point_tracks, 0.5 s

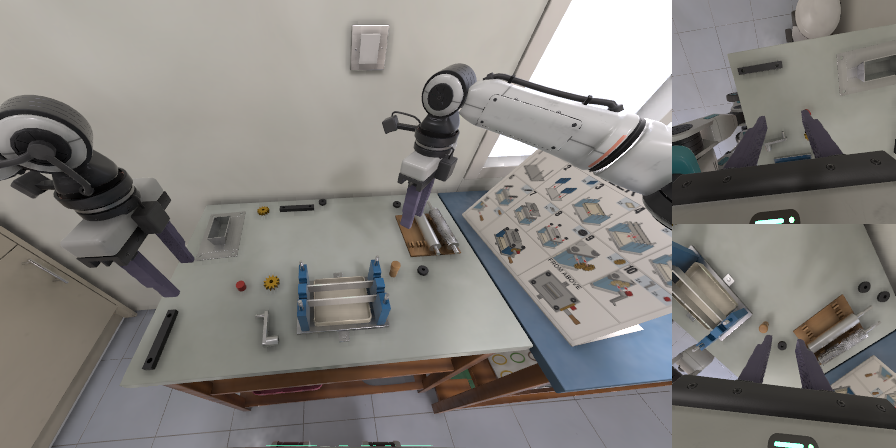R 177 -18 520, 3 70 71, 67 -55 50, 41. L -291 90 411, 0 70 72, -7 -72 69, 60. Base. Head 0 46. Camera 535, 0 -70 -72
0: (424.3, 170.3, 0.434)
1: (404.5, 222.3, 0.505)
2: (417.6, 208.4, 0.535)
10: (134.5, 227.7, 0.325)
11: (185.1, 254.5, 0.439)
12: (166.8, 292.6, 0.383)
base: (0.000, 0.000, 0.000)
head: (-0.001, 0.800)

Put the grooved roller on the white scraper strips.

0: (458.1, 165.8, 0.513)
1: (433.1, 207.9, 0.594)
2: (452.8, 202.4, 0.604)
10: (134.5, 227.6, 0.325)
11: (185.1, 254.5, 0.439)
12: (166.7, 292.5, 0.383)
head: (-0.003, 0.800)
